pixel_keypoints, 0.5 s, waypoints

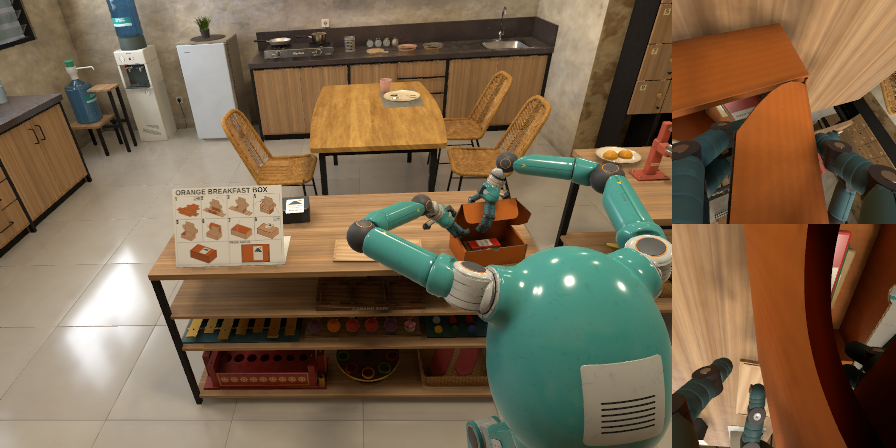R 503 -18 1592, -34 82 45, 23 54 -81, 99, tips 0 -56 146, 12 62 146, -12 59 146. L 453 1 1589, 73 27 62, -17 -81 56, 50, tips 0 34 145, 12 -33 147, -12 -33 147. Base. Camera 1813, -6 -84 -54

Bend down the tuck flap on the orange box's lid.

R655446484630475488647503481t500491500i500503501m500504500 L604485500619490498625509502t500498499i500500500m500500500 B500500500
